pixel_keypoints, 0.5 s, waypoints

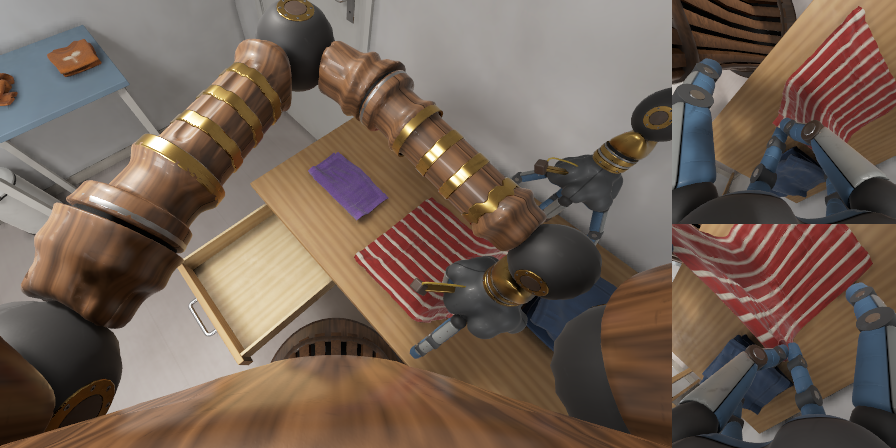R 474 -9 677, -19 58 79, 73 -45 51, 0, tips 0 -1 176, 115 0 177, 11 6 182, -116 0 177. L 238 170 563, 1 46 89, -65 -67 35, 0, tips 0 5 179, 116 0 177, -4 -7 183, -116 0 177. Base. Head 0 63. Camera 1591, 0 -45 -89

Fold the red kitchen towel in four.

R728434532686489525689483525t500531474i501500500m489442448 L621575559599599545606609543t500463470i500500500m504558448r500500500 B500500500 E501500
